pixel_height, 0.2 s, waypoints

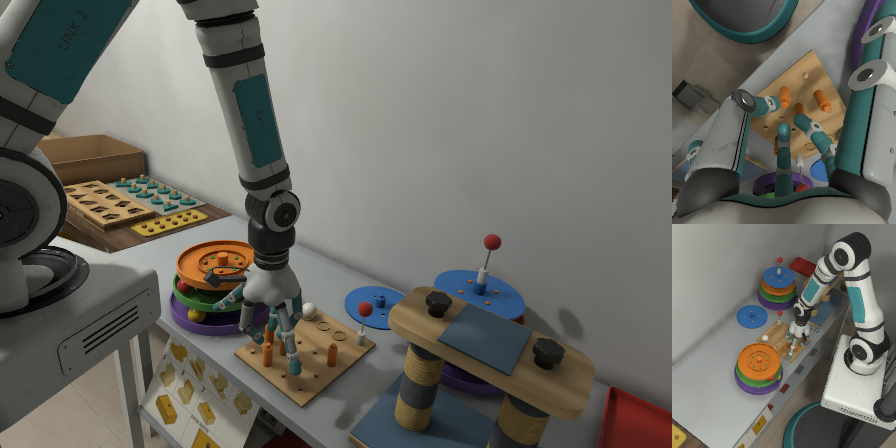R -78 496 602, 0 100 0, 67 0 74, 26, tips 0 -21 146, 111 -36 131, 12 17 147, -12 17 147, -113 -37 129. Base. Camera 583, 4 40 91, 100 -9 0

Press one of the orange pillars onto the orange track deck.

R268331087500500500501t500501500i502499498m500500500r500500500l501500501
